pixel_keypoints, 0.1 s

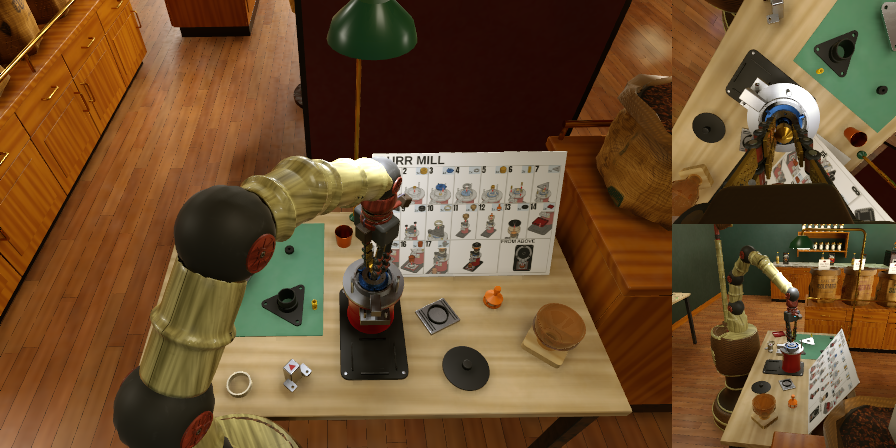R 89 95 1057, 3 66 75, -65 -56 51, 25. Base. Camera 1084, -1 -67 -75

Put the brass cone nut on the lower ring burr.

R538513504541567506532555501
